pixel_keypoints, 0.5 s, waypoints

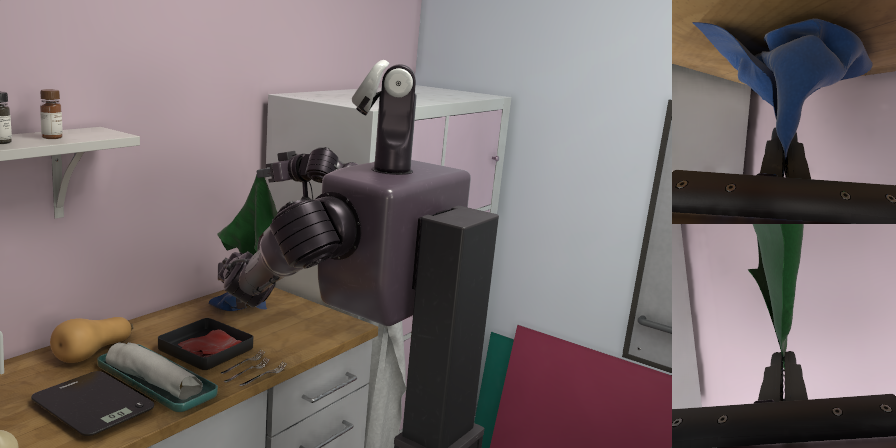R -188 -131 1893, -75 4 66, -65 18 -74, 2. L -281 142 2105, -14 12 98, -99 -2 -14, 2. Base. Camera 1708, 6 -96 -27

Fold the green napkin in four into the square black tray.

R460414498430418496426419499 L401574500398578500403578500 B500500500
